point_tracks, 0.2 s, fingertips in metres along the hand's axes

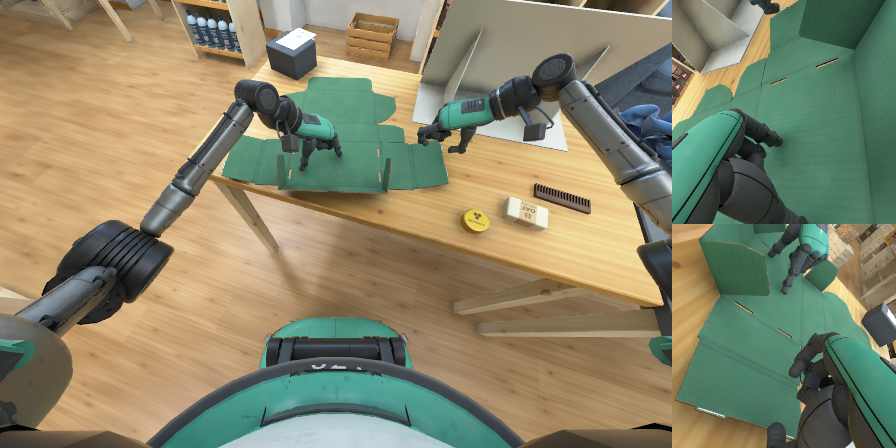R 248 -185 554, -8 37 93, -97 -25 2, 31, tips 16 15 107, 16 79 108, 6 44 74, -10 40 66, -21 39 60. L -35 -166 577, 1 42 91, -90 39 -17, 65, tips 14 9 124, 14 -97 126, 6 -45 63, -10 -42 56, -22 -42 51. Base. Head 0 50. Camera 457, 0 -45 -90
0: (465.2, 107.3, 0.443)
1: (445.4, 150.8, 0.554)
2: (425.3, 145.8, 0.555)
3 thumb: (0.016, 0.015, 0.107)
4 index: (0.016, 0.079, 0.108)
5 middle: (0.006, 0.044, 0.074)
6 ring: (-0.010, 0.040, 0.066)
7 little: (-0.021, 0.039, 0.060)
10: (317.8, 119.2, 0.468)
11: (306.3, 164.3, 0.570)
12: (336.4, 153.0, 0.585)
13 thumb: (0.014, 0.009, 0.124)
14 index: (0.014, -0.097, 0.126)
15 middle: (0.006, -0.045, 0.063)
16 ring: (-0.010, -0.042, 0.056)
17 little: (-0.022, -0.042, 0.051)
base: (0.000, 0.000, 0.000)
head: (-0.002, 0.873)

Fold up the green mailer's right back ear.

0: (448.0, 97.6, 0.457)
1: (432.1, 137.9, 0.572)
2: (412.9, 132.8, 0.573)
3 thumb: (0.015, 0.016, 0.107)
4 index: (0.015, 0.079, 0.108)
5 middle: (0.006, 0.043, 0.074)
6 ring: (-0.010, 0.041, 0.066)
10: (317.4, 127.2, 0.488)
11: (308.6, 168.9, 0.589)
12: (332.5, 160.1, 0.602)
13 thumb: (0.015, -0.005, 0.127)
14 index: (0.015, -0.089, 0.128)
16 ring: (-0.011, -0.042, 0.056)
head: (0.001, 0.873)
